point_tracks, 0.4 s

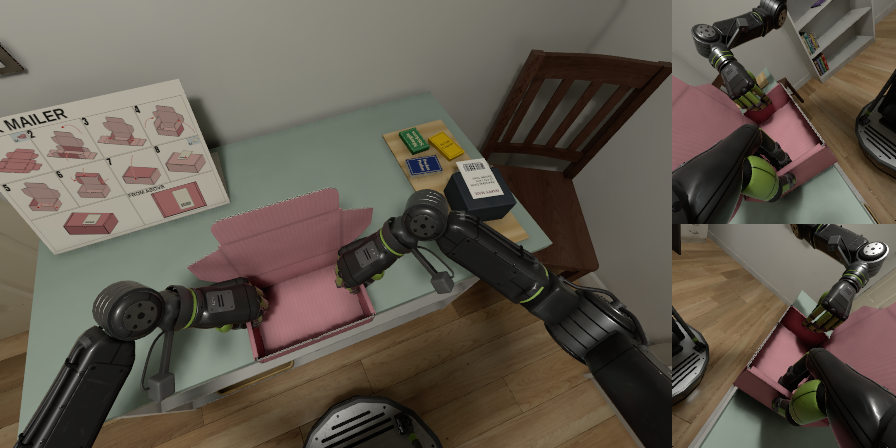R 45 125 616, -1 49 87, -93 31 -18, 5, tips 15 34 125, 21 53 126, 5 54 124, -13 53 122, -28 52 110. L -161 184 573, 1 48 88, -94 30 -15, 5, tips 15 -34 125, 21 -53 126, 4 -54 126, -13 -54 121, -28 -51 109. Base. Camera 1471, 0 -49 -87
0: (362.4, 262.7, 0.511)
1: (362.9, 282.5, 0.618)
2: (351.7, 286.7, 0.614)
3: (0.015, 0.034, 0.125)
4: (0.021, 0.053, 0.126)
5: (0.005, 0.054, 0.124)
6: (-0.013, 0.053, 0.122)
7: (-0.028, 0.052, 0.110)
10: (229.5, 305.2, 0.467)
11: (243.3, 322.9, 0.571)
12: (256.2, 318.3, 0.575)
13: (0.015, -0.034, 0.125)
14: (0.021, -0.053, 0.126)
15: (0.004, -0.054, 0.126)
16: (-0.013, -0.054, 0.121)
17: (-0.028, -0.051, 0.109)
base: (0.000, 0.000, 0.000)

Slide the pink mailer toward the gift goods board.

0: (366.5, 250.9, 0.514)
1: (365.4, 272.9, 0.621)
2: (356.5, 276.3, 0.617)
3: (0.017, 0.054, 0.118)
4: (0.020, 0.043, 0.123)
5: (0.005, 0.051, 0.123)
6: (-0.013, 0.048, 0.121)
7: (-0.027, 0.050, 0.109)
10: (234.5, 293.3, 0.470)
11: (248.6, 312.7, 0.574)
12: (258.9, 309.0, 0.577)
13: (0.017, -0.052, 0.119)
14: (0.020, -0.042, 0.122)
15: (0.005, -0.049, 0.123)
16: (-0.013, -0.053, 0.121)
17: (-0.028, -0.050, 0.110)
